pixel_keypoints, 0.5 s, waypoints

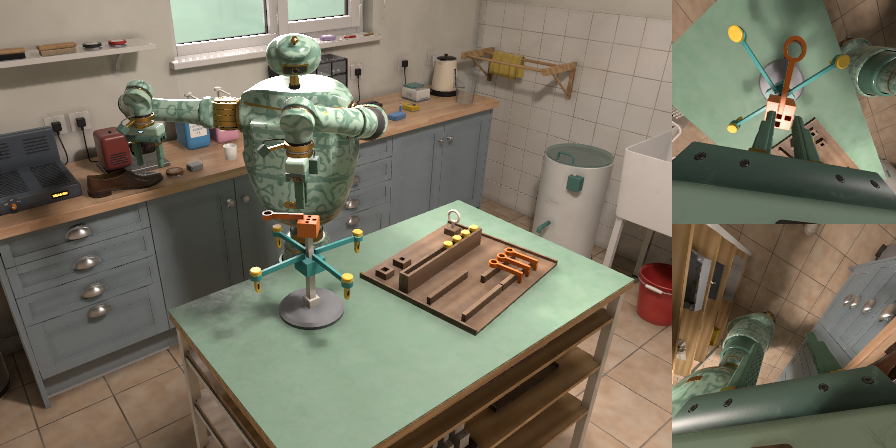R -575 -192 1731, 1 88 48, -98 -9 19, 60. L -83 -56 1357, 1 88 47, 15 -46 87, 24. Base. Camera 904, -1 -88 -47

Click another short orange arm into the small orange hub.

R309350500328407500305404500 L465395500468458500464470500 B492513496
